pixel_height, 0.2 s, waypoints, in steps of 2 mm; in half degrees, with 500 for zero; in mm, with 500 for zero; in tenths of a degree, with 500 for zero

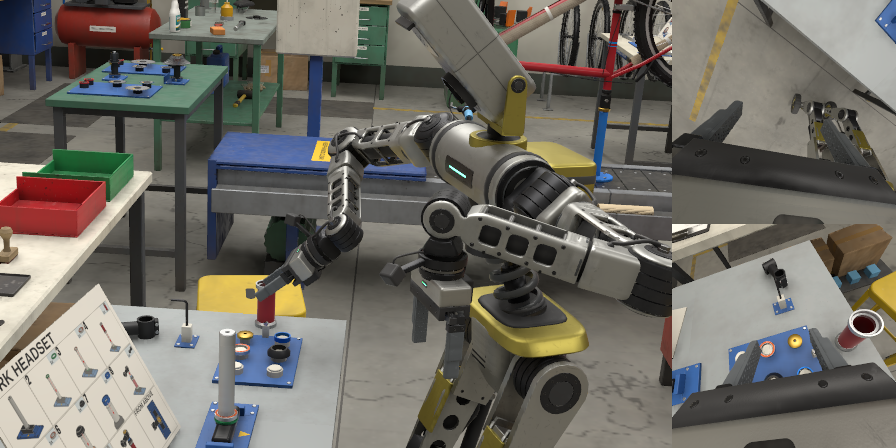R -108 798 1970, -75 65 12, 15 0 99, 68. L 172 630 1339, 0 100 0, -29 0 96, 110. Base. Camera 1662, 1 31 95, 100 -5 0

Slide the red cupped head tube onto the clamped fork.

R267275434500508501503 L434350516 B500500500
